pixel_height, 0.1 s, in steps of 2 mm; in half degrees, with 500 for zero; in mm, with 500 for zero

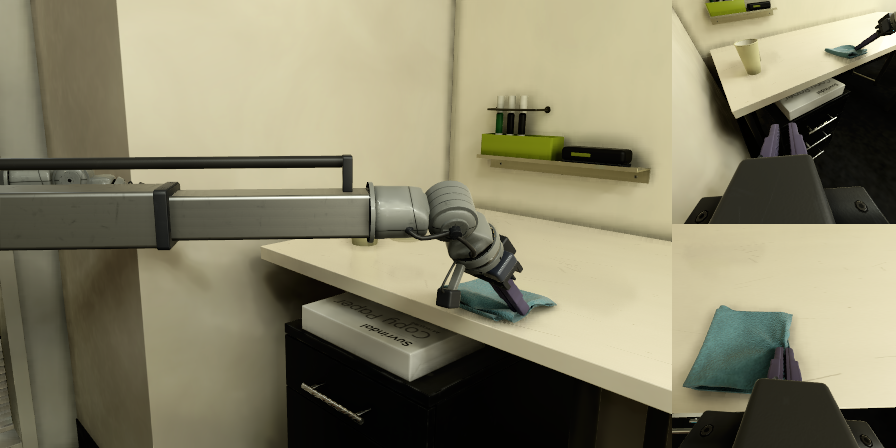R 274 310 821, 55 70 45, 57 8 -82, 2. L -269 254 1077, 86 47 19, 21 0 -98, 13. Camera 1068, 0 22 98, 100 0 0

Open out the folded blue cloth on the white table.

R517305378499500500499 L196230407
